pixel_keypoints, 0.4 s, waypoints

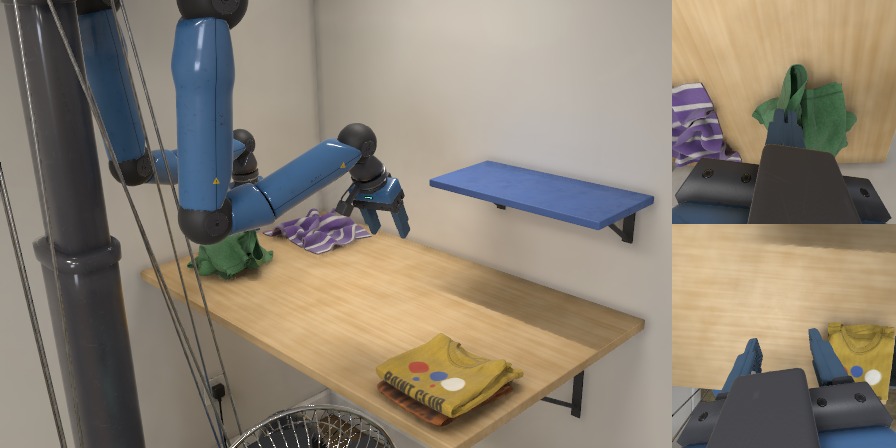R 110 8 1579, 32 72 62, 83 11 -55, 59. L -215 3 2001, 11 91 41, -92 24 -30, 2. Base. Camera 815, -4 -94 -34

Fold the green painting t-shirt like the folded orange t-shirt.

R535439500 L416406480419473481430467483 B500500500
